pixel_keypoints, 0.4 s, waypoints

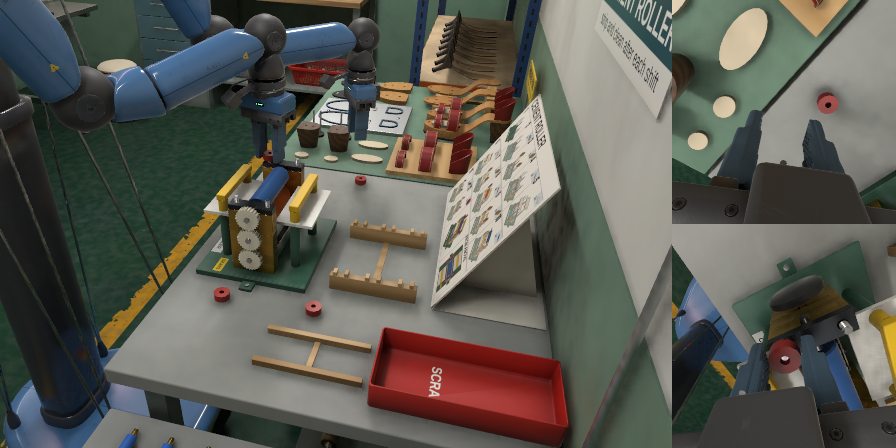R -130 -140 1072, -3 84 54, 87 29 -40, 31. L 52 -224 1311, -3 84 54, 27 52 -81, 39. Base. Camera 1467, 3 -84 -54

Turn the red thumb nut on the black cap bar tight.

R431305500427390496440395504 L523288500 B500500500
